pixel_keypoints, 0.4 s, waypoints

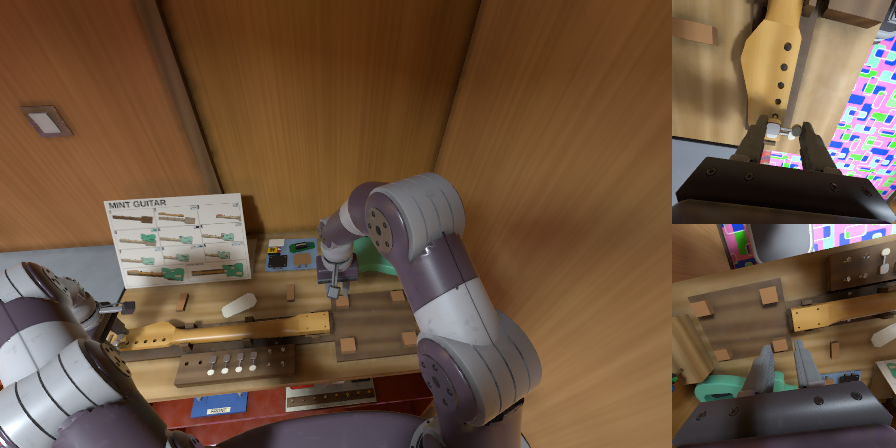R 3 173 742, 0 71 70, -99 7 -7, 30. L -578 311 759, 0 72 70, 11 69 -71, 46. Base. Camera 841, 0 -72 -70

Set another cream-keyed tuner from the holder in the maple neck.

R500555500 L261649524282696527291665517
